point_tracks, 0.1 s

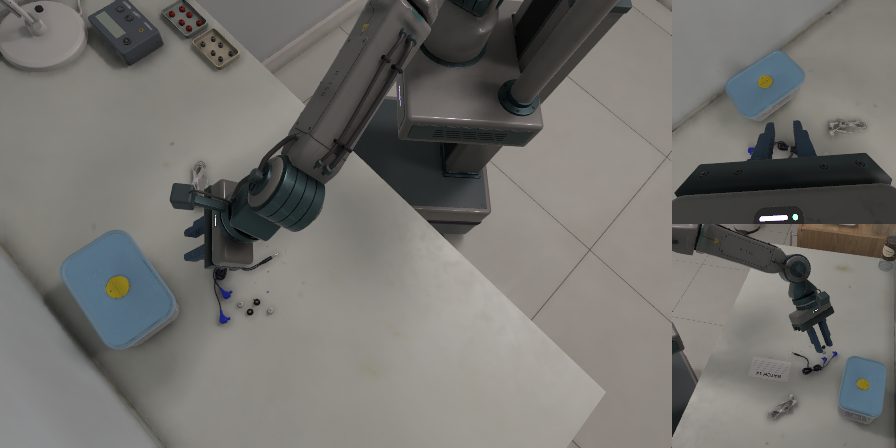R -209 30 654, -69 29 67, -10 -95 31, 26. Camera 799, 9 -33 -94
0: (236.9, 219.4, 0.574)
1: (193.0, 258.2, 0.647)
2: (193.1, 228.2, 0.661)

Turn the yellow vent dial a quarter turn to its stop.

0: (203.8, 234.1, 0.580)
1: (157.5, 271.7, 0.645)
2: (157.9, 241.5, 0.659)
